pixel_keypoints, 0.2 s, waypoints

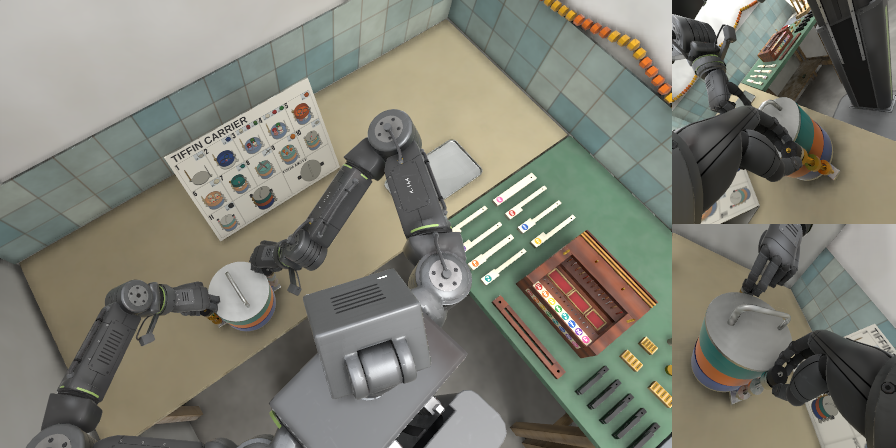R -165 110 1100, -3 37 93, -98 -21 5, 17, tips 8 25 104, 21 55 105, 4 53 104, -9 36 47, -18 35 43. L -308 200 1062, 3 36 93, -97 25 -7, 19, tips 17 -23 104, 19 -56 105, 4 -53 104, -8 -36 47, -18 -35 43. Base. Camera 2026, 0 -37 -93

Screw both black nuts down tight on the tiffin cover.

R426545499436570499427563500t514522492i497488496m500493497r500500500l501499501 L353609500365626501374626498t490477491i499509498m501508497r500501501l500500500
